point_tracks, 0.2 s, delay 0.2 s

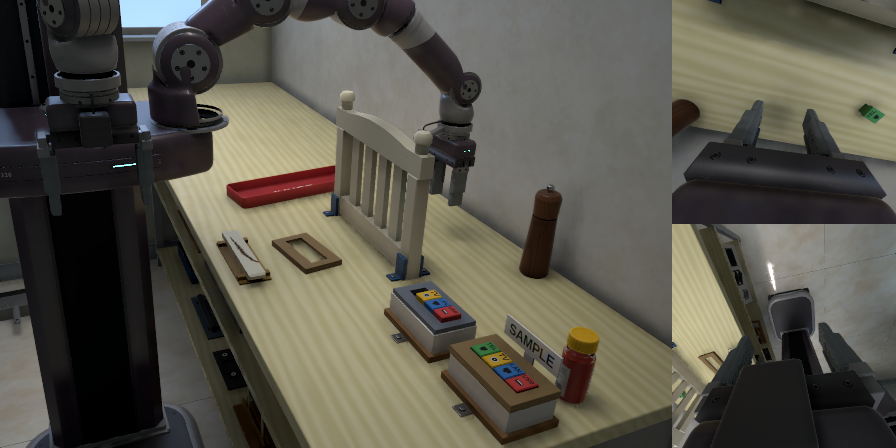R -288 -33 766, -5 91 42, -91 13 -38, 94. L 227 -62 1290, -5 91 41, -44 -39 81, 57. Base. Camera 568, 5 -91 -42
0: (89.7, 100.0, 0.715)
1: (148.7, 191.5, 0.788)
2: (50.5, 201.8, 0.744)
10: (452.1, 136.8, 1.241)
11: (434.0, 186.5, 1.321)
12: (455.6, 199.6, 1.259)
base: (0.000, 0.000, 0.000)

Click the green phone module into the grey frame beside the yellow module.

0: (89.8, 99.9, 0.716)
1: (148.8, 191.4, 0.788)
2: (50.6, 201.7, 0.744)
10: (426.2, 126.1, 1.329)
11: (415.8, 172.7, 1.414)
12: (424.1, 185.1, 1.345)
